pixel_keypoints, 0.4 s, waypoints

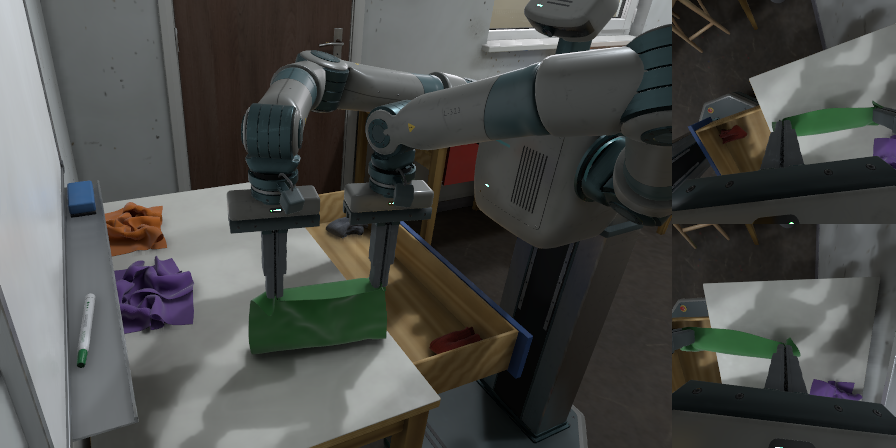R -98 101 824, -5 87 49, -97 8 -24, 2. L 71 89 862, -6 87 49, -97 7 -24, 2. Base. Camera 1469, 5 -87 -49

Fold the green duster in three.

R423423493431527492419526497 L542431455530532461541533456 B500500500
